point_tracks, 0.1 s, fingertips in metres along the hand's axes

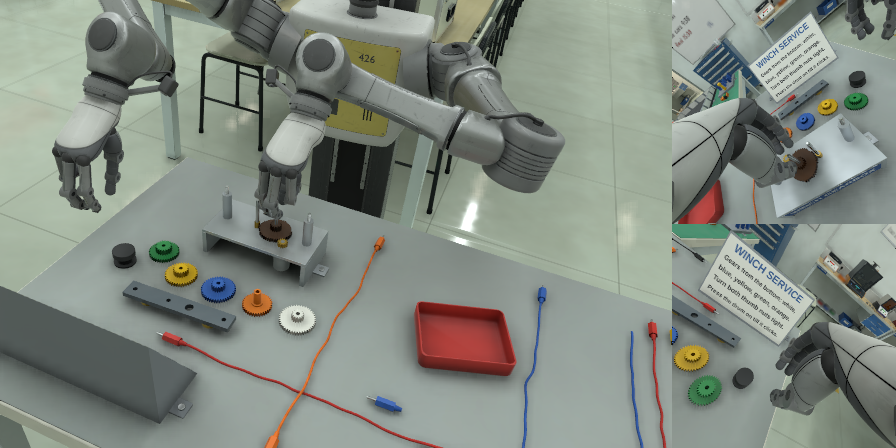R -370 -46 872, -10 79 61, -36 54 -76, 30, tips 15 28 134, 25 73 135, 7 74 135, -11 44 71. L -94 -35 904, -11 79 61, 36 -54 76, 20, tips 16 -33 134, 25 -69 136, 7 -68 136, -11 -44 71. Camera 648, 11 -79 -61
0: (86.7, 125.6, 0.799)
1: (110.1, 186.1, 0.891)
2: (88.5, 202.0, 0.853)
3 thumb: (0.015, 0.028, 0.134)
4 index: (0.025, 0.073, 0.135)
5 middle: (0.007, 0.074, 0.135)
6 ring: (-0.011, 0.044, 0.071)
10: (280.6, 136.9, 0.831)
11: (282.3, 195.6, 0.919)
12: (271.5, 208.2, 0.889)
13 thumb: (0.016, -0.033, 0.134)
14 index: (0.025, -0.069, 0.136)
15 middle: (0.007, -0.068, 0.136)
16 ring: (-0.011, -0.044, 0.071)

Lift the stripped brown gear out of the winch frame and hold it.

0: (86.6, 125.6, 0.799)
1: (110.1, 186.1, 0.891)
2: (88.3, 202.0, 0.853)
3 thumb: (0.015, 0.027, 0.134)
4 index: (0.025, 0.074, 0.135)
10: (279.5, 153.6, 0.849)
11: (281.3, 209.6, 0.937)
12: (270.6, 222.4, 0.906)
14 index: (0.026, -0.069, 0.136)
15 middle: (0.007, -0.069, 0.136)
